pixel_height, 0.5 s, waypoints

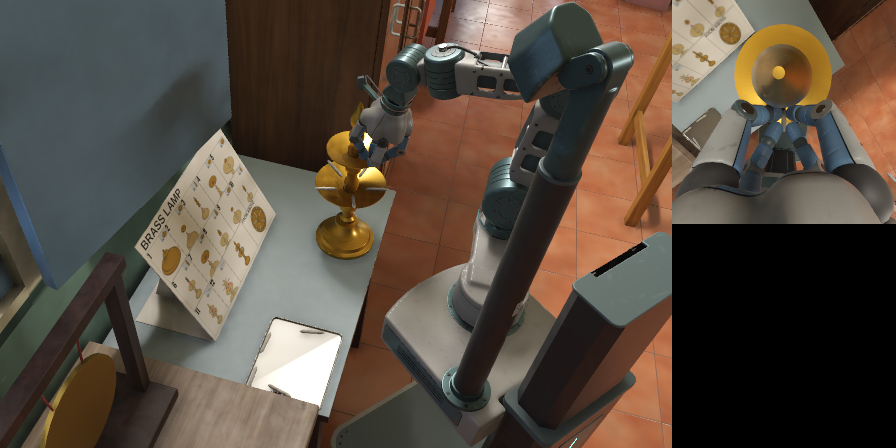R 147 897 1087, -15 97 18, 98 17 -10, 15, tips 0 -17 158, 17 0 158, 0 17 158, -16 0 158. Base. Camera 1217, 5 72 69, 100 -7 0

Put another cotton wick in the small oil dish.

R371159331494484498501t500500500i500500500m500501500r499500500
